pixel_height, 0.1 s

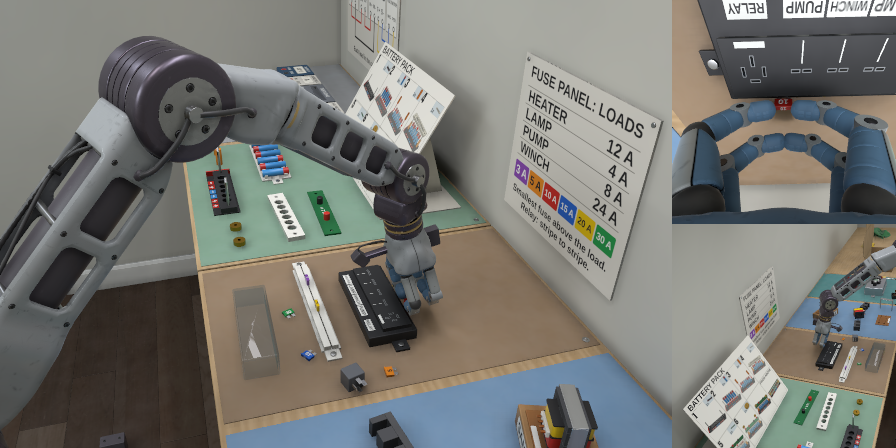R 132 646 816, 20 98 7, -27 -1 96, 13, tips 19 -15 131, 18 14 130, -18 6 130, -18 -6 130. Base. Camera 681, 0 52 85, 100 1 0

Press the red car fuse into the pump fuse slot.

R416294045500500500487t500504498i500494497m500496498r500504498 B500500500
